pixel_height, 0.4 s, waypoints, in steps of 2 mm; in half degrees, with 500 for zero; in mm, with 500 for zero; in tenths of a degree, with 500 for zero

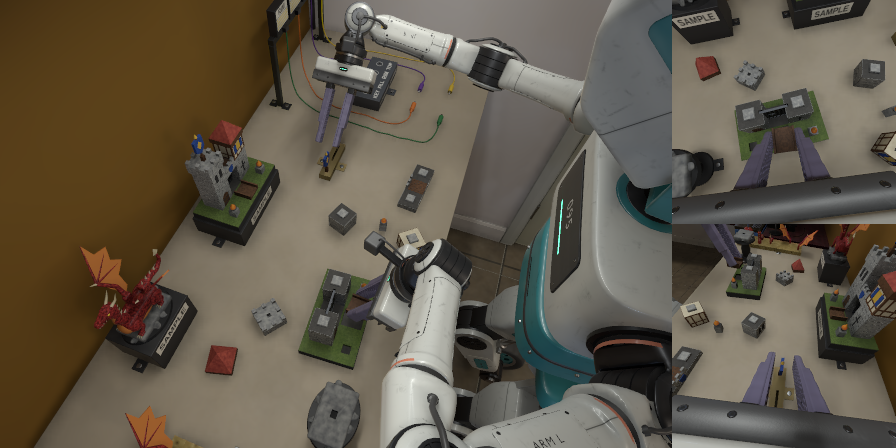R -19 765 714, -26 70 -67, -94 -1 35, 29. L 43 790 328, -39 90 17, 39 0 92, 35. Base. Camera 1715, 0 84 54, 100 0 0

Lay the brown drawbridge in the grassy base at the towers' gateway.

R327138475 L353312446500489500465
